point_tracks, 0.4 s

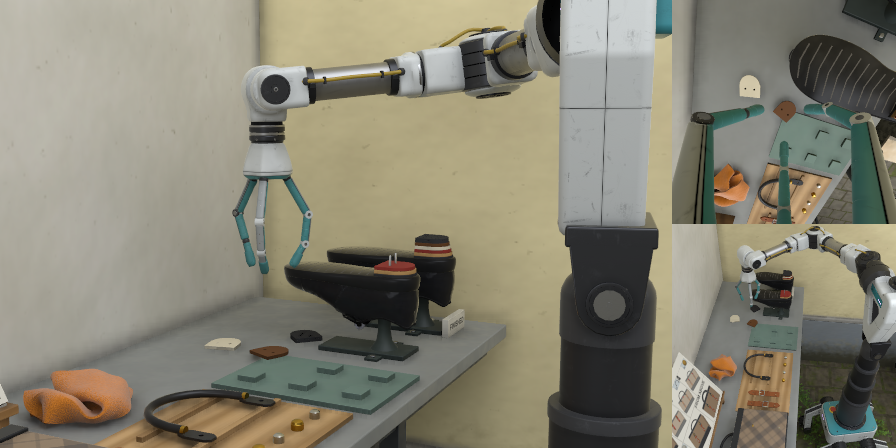R -112 65 1679, 1 99 14, 78 8 -62, 70, tips 0 -41 200, 36 20 200, -35 21 199. Base. Camera 477, 0 -99 -15
0: (267.4, 190.7, 1.662)
1: (249.5, 258.6, 1.706)
2: (288.8, 263.9, 1.651)
3: (0.000, -0.041, 0.200)
4: (0.036, 0.020, 0.200)
5: (-0.035, 0.021, 0.199)
base: (0.000, 0.000, 0.000)

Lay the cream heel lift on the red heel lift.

0: (234.1, 235.2, 1.707)
1: (218.6, 299.4, 1.756)
2: (252.4, 307.4, 1.694)
3: (0.000, -0.042, 0.200)
5: (-0.036, 0.021, 0.200)
